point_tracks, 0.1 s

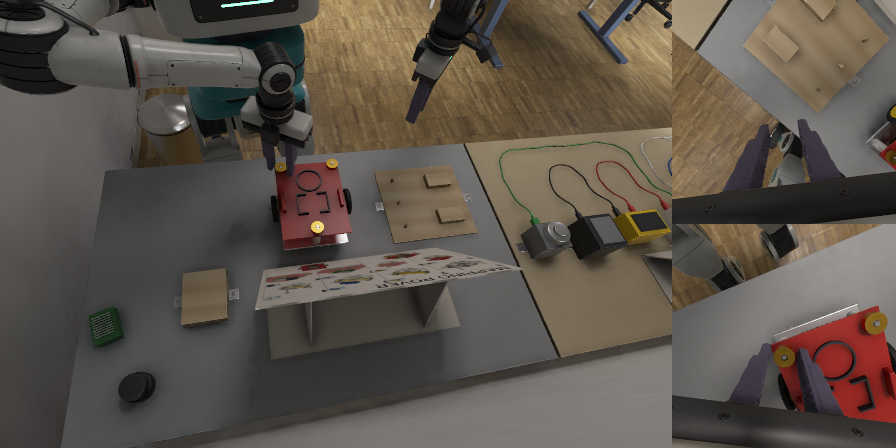R -127 -132 763, -10 46 88, 94 34 -7, 36. L 191 -270 791, -10 46 88, -50 75 -44, 38. Base. Camera 736, 10 -46 -88
0: (277.1, 128.8, 0.657)
1: (268.7, 161.9, 0.765)
2: (291.3, 169.8, 0.761)
10: (432.6, 65.8, 0.685)
11: (409.9, 117.4, 0.778)
12: (419.4, 102.9, 0.804)
base: (0.000, 0.000, 0.000)

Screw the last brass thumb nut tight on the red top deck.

0: (277.3, 128.8, 0.657)
1: (267.7, 166.6, 0.759)
2: (292.4, 165.1, 0.768)
10: (432.7, 65.8, 0.685)
11: (409.9, 117.4, 0.778)
12: (419.5, 102.9, 0.804)
